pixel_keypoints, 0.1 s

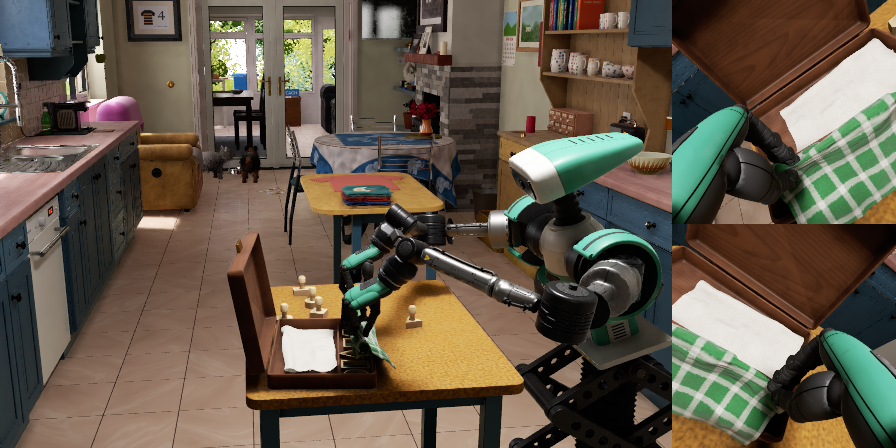R 49 182 1796, -2 99 14, -100 -1 -3, 0, tips 15 41 124, 24 47 125, 6 52 125, -10 43 56, -22 42 51. L 52 232 1606, -2 94 34, 100 3 -2, 0, tips 14 -35 124, 24 -49 125, 6 -51 125, -10 -43 56, -22 -42 51. Base. Camera 714, 0 -97 -24

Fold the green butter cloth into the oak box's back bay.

R505542502506615502498614502t501512495i498495498m500494497r500500500l500500500 L508586501508663501499661501t502484495i498508497m499505497r499500500l501501501
